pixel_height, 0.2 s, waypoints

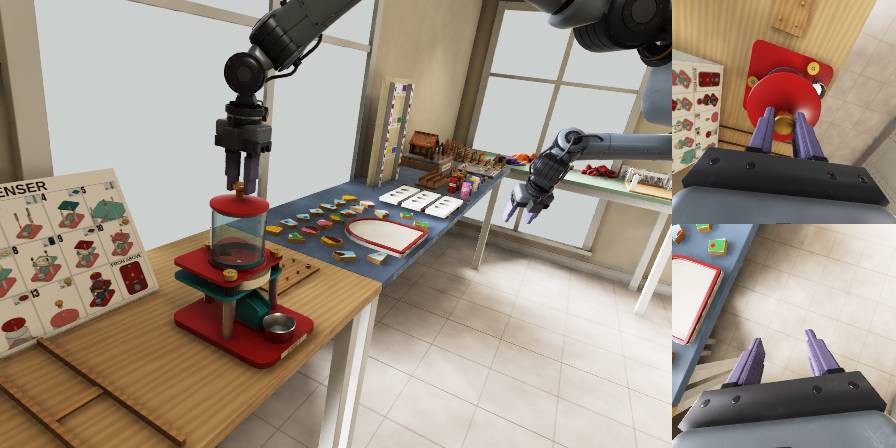R 587 351 1181, 3 84 55, 100 -4 1, 57. L -157 241 799, 0 100 1, 92 0 -39, 28. Base. Camera 550, 4 35 94, 99 -12 0

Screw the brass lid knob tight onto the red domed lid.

R517216198500500500500 L240186307499519501512 B500500500
